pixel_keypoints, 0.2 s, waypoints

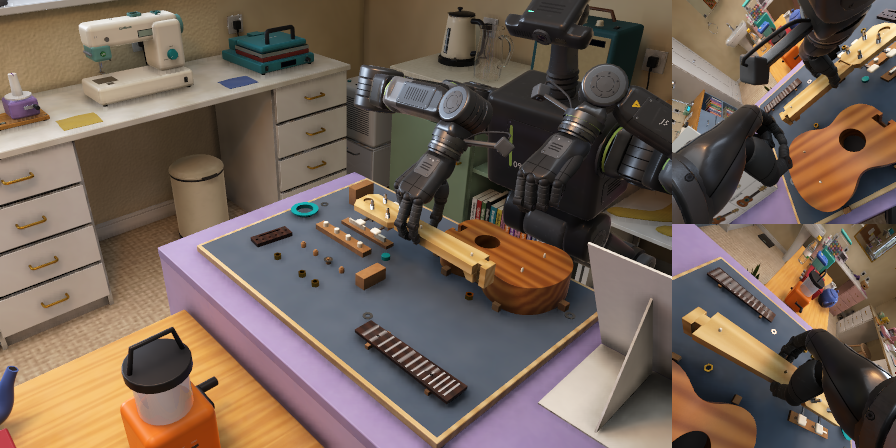R 155 11 1082, 1 84 55, -77 36 -53, 35, tips 15 22 124, 23 71 125, 6 71 125, -10 42 56, -22 42 51. L 331 -20 1018, 1 86 51, 82 -30 49, 0, tips 17 -39 106, 19 -51 107, 6 -44 68, -10 -41 61, -21 -40 55. Base. Camera 686, -1 -86 -51

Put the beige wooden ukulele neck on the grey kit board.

R584397540588475536573487545t502527492i499486497m500487496r500500500l500500500 L706383500698479500690484500t500499499i500501499m500500500r500500500l500500501 B500500500
